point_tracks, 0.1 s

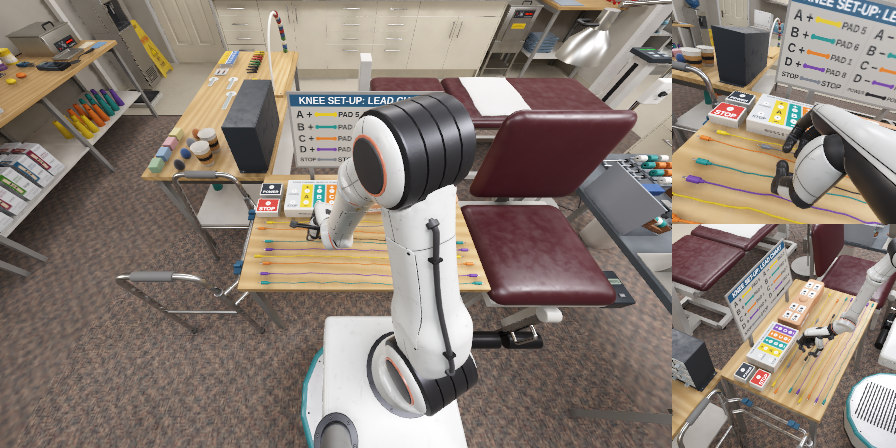R -96 19 920, -39 44 81, 14 -84 53, 5, tips 25 49 154, 26 87 157, 9 62 106, -15 57 94, -30 56 85. Base. Head 0 54. Camera 864, 0 -58 -81
0: (320.5, 213.1, 0.823)
1: (309.2, 230.8, 0.914)
2: (310.5, 225.2, 0.927)
3: (0.025, 0.049, 0.154)
4: (0.026, 0.087, 0.157)
5: (0.009, 0.062, 0.106)
6: (-0.015, 0.057, 0.094)
7: (-0.030, 0.056, 0.085)
base: (0.000, 0.000, 0.000)
head: (0.001, 0.951)

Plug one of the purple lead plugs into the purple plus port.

0: (310.0, 221.7, 0.817)
1: (296.8, 238.4, 0.903)
2: (298.1, 232.6, 0.916)
3: (0.025, 0.048, 0.154)
